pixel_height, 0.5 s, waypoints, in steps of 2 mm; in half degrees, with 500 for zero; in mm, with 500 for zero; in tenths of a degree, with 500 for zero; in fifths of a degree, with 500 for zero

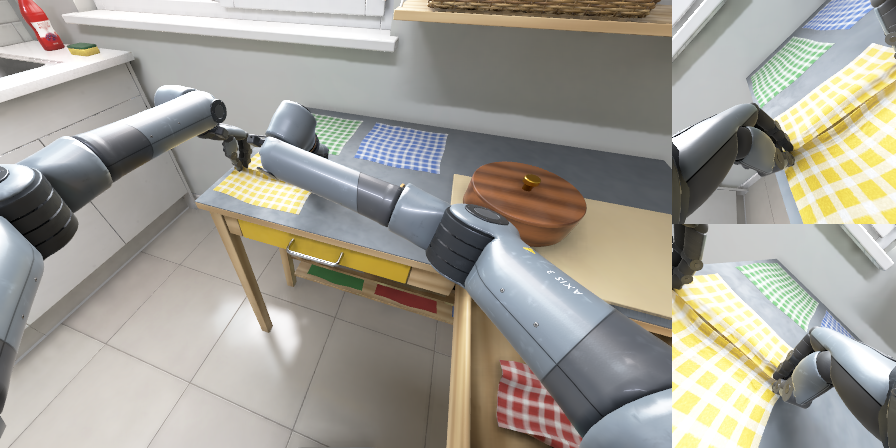R -66 419 575, 0 100 -1, 27 0 96, 0, tips 17 32 123, 23 46 124, 6 44 122, -13 41 58. L -262 419 652, -1 100 -1, -40 -1 -92, 0, tips 17 -37 124, 24 -54 123, 6 -50 126, -13 -40 60. Base. Head 0 45. Camera 1218, 0 71 71, 100 0 0

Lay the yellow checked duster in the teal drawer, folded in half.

R307163426500500499500t503531487i499485493m500489493r500502499 L235147426501499498500t505466483i499513494m500518490r500498496 B500500500 E500500
